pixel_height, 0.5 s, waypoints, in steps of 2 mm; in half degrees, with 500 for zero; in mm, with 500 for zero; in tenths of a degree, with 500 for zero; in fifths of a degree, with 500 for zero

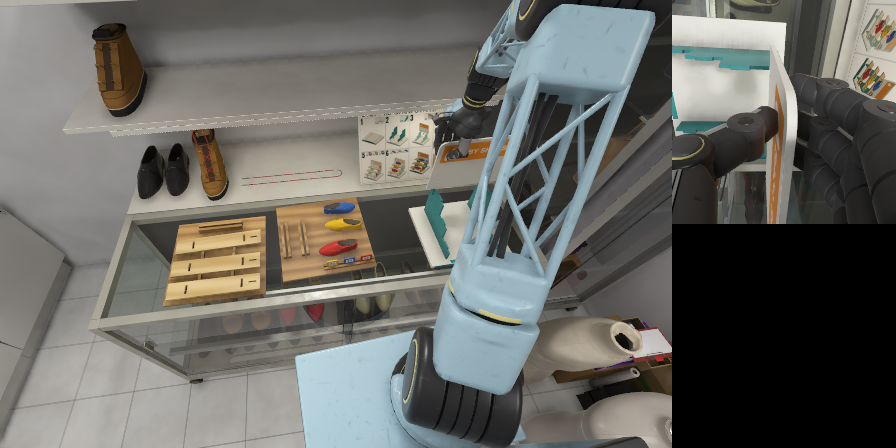R 355 641 762, -3 99 10, -18 -11 98, 0, tips 0 -14 175, 30 9 177, 0 9 178, -30 8 178. Base. Head -12 53. Camera 1870, 0 80 60, 100 0 0

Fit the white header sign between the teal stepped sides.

R447150614500500499500t500523488i500490496m500487494r500485493
